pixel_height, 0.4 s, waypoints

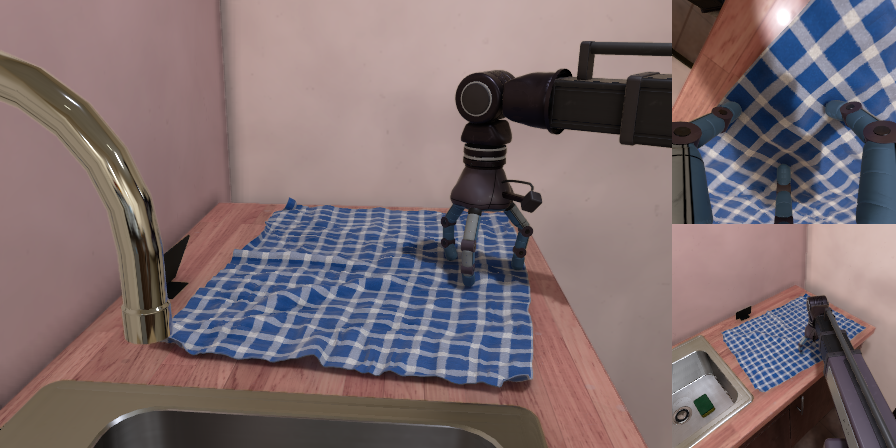R 211 350 909, 0 100 0, -100 0 -7, 100, tips 0 -59 147, 52 27 146, -49 28 147. Camera 369, 0 30 95, 100 1 0

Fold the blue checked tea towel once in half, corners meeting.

R478248042500500500501t500501500i499502500m498501500
